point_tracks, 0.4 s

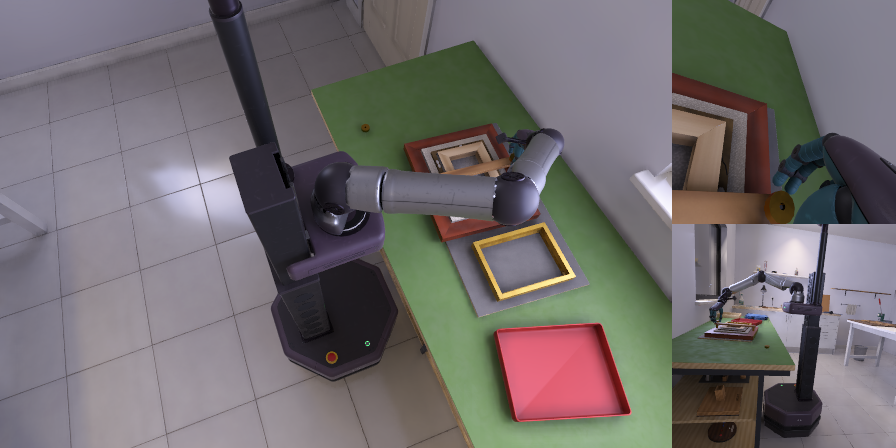R 547 -207 1274, 3 46 89, 23 -87 44, 36, tips 15 21 125, 24 71 125, 6 72 125, -10 41 62, -21 40 56. Base. Camera 1989, -4 -44 -90
0: (528.0, 129.8, 1.168)
1: (512.7, 162.8, 1.262)
2: (513.5, 148.3, 1.287)
3: (0.015, 0.021, 0.125)
4: (0.024, 0.071, 0.125)
5: (0.006, 0.072, 0.125)
6: (-0.010, 0.041, 0.062)
7: (-0.021, 0.040, 0.056)
base: (0.000, 0.000, 0.000)

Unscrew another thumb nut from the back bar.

0: (527.9, 131.7, 1.168)
1: (506.5, 161.4, 1.268)
2: (518.9, 152.1, 1.282)
5: (0.006, 0.072, 0.126)
6: (-0.010, 0.040, 0.065)
7: (-0.021, 0.039, 0.060)
